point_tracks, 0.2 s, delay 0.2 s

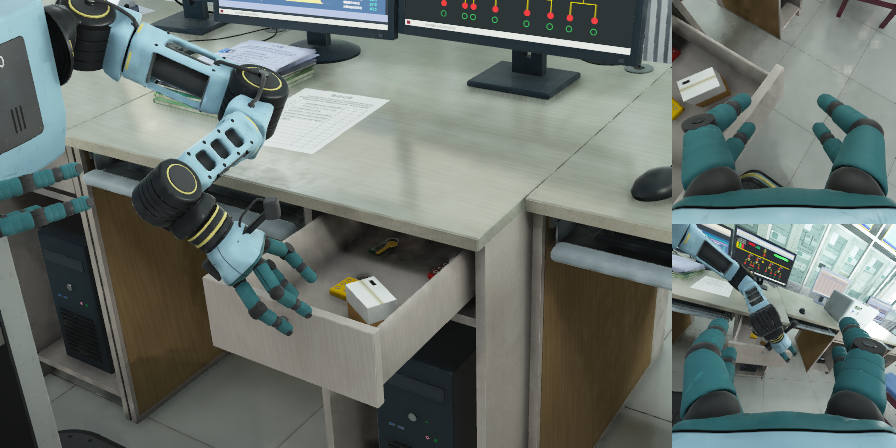R -317 -34 1075, 72 -30 62, 64 -6 -77, 112, tips 19 -66 131, 19 66 131, -19 66 131, -19 -66 131. L -53 100 1284, 72 63 28, -6 46 -89, 68, tips 19 42 131, 19 -42 131, -19 -42 131, -19 43 132. Camera 841, -7 -88 -46
0: (-56.9, 225.5, 1.001)
1: (25.2, 197.1, 1.126)
2: (74.2, 186.9, 1.025)
3: (0.019, -0.066, 0.131)
4: (0.019, 0.066, 0.131)
5: (-0.019, 0.066, 0.131)
6: (-0.019, -0.066, 0.131)
10: (226.3, 241.9, 1.250)
11: (291.8, 316.6, 1.245)
12: (297.9, 281.3, 1.323)
13: (0.019, 0.042, 0.131)
14: (0.019, -0.042, 0.131)
15: (-0.019, -0.042, 0.131)
16: (-0.019, 0.043, 0.132)

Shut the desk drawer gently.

0: (-57.3, 225.8, 1.000)
1: (24.9, 197.4, 1.126)
2: (73.7, 187.0, 1.024)
10: (217.2, 315.7, 1.235)
11: (293.9, 376.5, 1.257)
12: (277.0, 340.8, 1.333)
16: (-0.019, 0.042, 0.132)
